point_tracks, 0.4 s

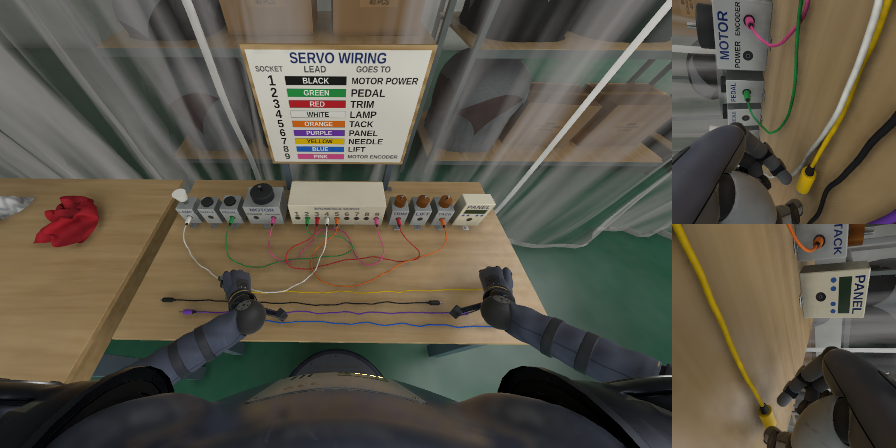R 499 193 693, 71 38 60, -1 -84 54, 12, tips 15 28 124, 15 65 126, 6 43 74, -10 40 66, -21 39 60. L -325 202 685, -71 39 59, 2 84 -53, 7, tips 15 -31 124, 16 -62 125, 7 -44 74, -10 -40 66, -21 -39 59. Base. Head 0 54. Camera 698, 0 -58 -81
0: (484.2, 276.2, 0.621)
1: (498.2, 290.5, 0.685)
2: (494.1, 280.4, 0.702)
3: (0.015, 0.028, 0.124)
4: (0.015, 0.065, 0.126)
5: (0.006, 0.043, 0.074)
6: (-0.010, 0.040, 0.066)
7: (-0.021, 0.039, 0.060)
10: (247.6, 279.6, 0.614)
11: (227.9, 293.5, 0.678)
12: (229.9, 284.6, 0.693)
13: (0.015, -0.031, 0.124)
14: (0.016, -0.062, 0.125)
15: (0.007, -0.044, 0.074)
16: (-0.010, -0.040, 0.066)
17: (-0.021, -0.039, 0.059)
base: (0.000, 0.000, 0.000)
head: (0.000, 0.950)

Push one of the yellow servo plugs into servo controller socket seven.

0: (482.0, 277.9, 0.631)
1: (495.9, 291.8, 0.694)
2: (492.0, 281.7, 0.712)
3: (0.015, 0.027, 0.124)
6: (-0.010, 0.040, 0.065)
10: (254.4, 281.3, 0.624)
11: (234.3, 295.1, 0.687)
12: (236.3, 285.8, 0.702)
13: (0.015, -0.030, 0.124)
14: (0.016, -0.064, 0.125)
15: (0.007, -0.044, 0.075)
16: (-0.011, -0.040, 0.066)
17: (-0.020, -0.039, 0.060)
